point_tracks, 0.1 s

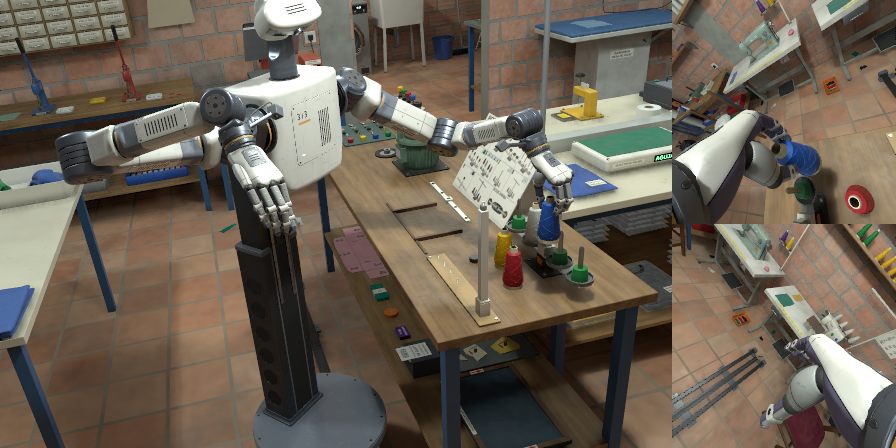R -120 -15 1199, 9 90 44, 59 30 -75, 96, tips 15 -12 123, 21 106 124, 4 106 125, -13 107 122, -28 104 102. L 545 -43 1601, 11 90 43, -56 -31 77, 32, tips 15 -22 125, 24 -70 125, 7 -69 125, -10 -42 56, -22 -42 51. Base. Camera 976, -10 -89 -44
0: (262.8, 155.9, 1.147)
1: (256.7, 206.6, 1.243)
2: (288.1, 224.5, 1.156)
3: (0.015, -0.012, 0.123)
4: (0.021, 0.106, 0.124)
5: (0.004, 0.106, 0.125)
6: (-0.013, 0.107, 0.122)
7: (-0.028, 0.104, 0.102)
10: (551.7, 161.8, 1.549)
11: (541.4, 203.2, 1.621)
12: (558.2, 209.0, 1.581)
13: (0.015, -0.022, 0.125)
14: (0.024, -0.070, 0.125)
15: (0.007, -0.069, 0.125)
16: (-0.010, -0.042, 0.056)
17: (-0.022, -0.042, 0.051)
base: (0.000, 0.000, 0.000)

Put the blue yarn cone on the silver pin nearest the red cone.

0: (262.8, 155.5, 1.147)
1: (256.8, 206.3, 1.243)
2: (288.1, 224.2, 1.156)
10: (560.3, 152.6, 1.582)
11: (551.4, 194.5, 1.647)
12: (564.1, 198.1, 1.620)
13: (0.018, -0.050, 0.116)
14: (0.022, -0.055, 0.121)
15: (0.006, -0.054, 0.120)
16: (-0.011, -0.042, 0.057)
